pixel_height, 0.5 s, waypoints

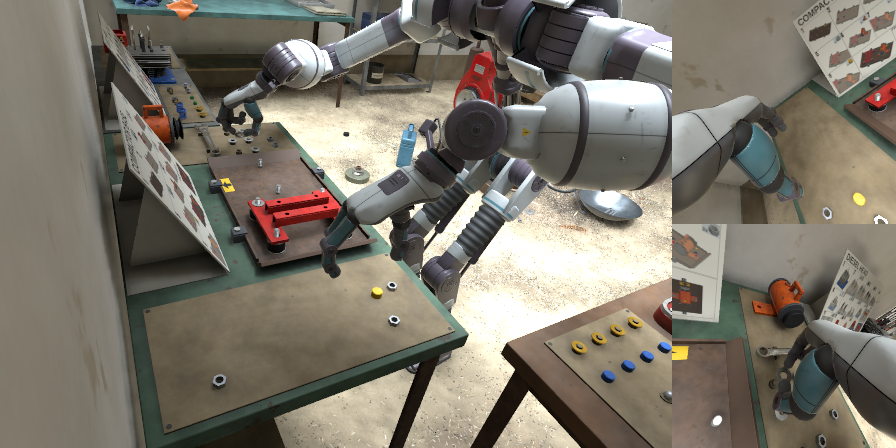R -225 543 1198, 0 100 0, -98 0 20, 11, tips 24 35 133, 26 78 136, 9 54 86. L 100 433 538, 0 100 0, 93 0 36, 97, tips 22 0 153, 33 -117 155, 9 -116 155. Base. Camera 608, 7 57 82, 99 -12 0

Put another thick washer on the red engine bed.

R251159080501481500498t500500499i500498499m500500500 L365256175t500500500i500500500m500500500
